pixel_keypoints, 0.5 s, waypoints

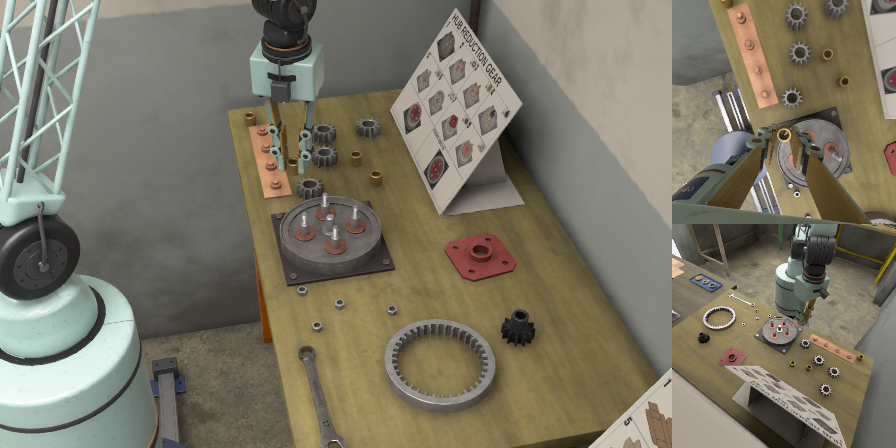R -85 -129 1686, 1 75 66, 97 14 -18, 26. Camera 1938, -1 -76 -65

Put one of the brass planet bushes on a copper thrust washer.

R485352485477426485496430485
